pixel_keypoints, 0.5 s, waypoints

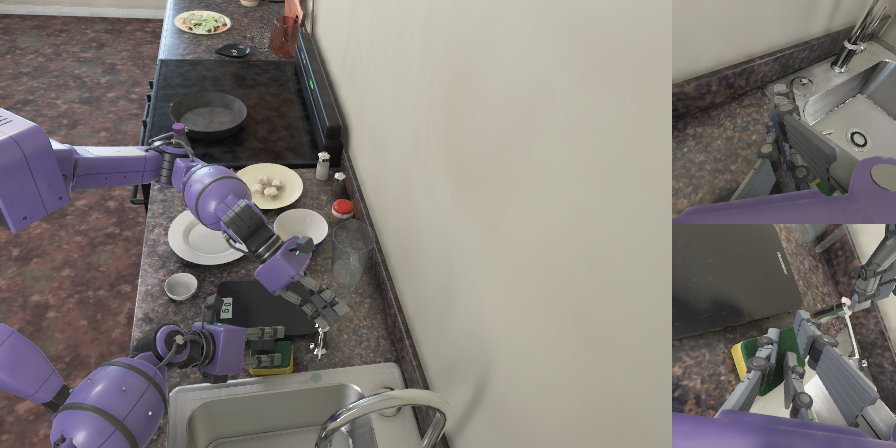R -133 243 981, 60 16 79, 80 0 -60, 13. L -10 176 963, 67 73 13, -26 40 -88, 0. Camera 906, 10 -72 -68

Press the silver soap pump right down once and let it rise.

R390685504430680502439683506 L454578516491648516495637521
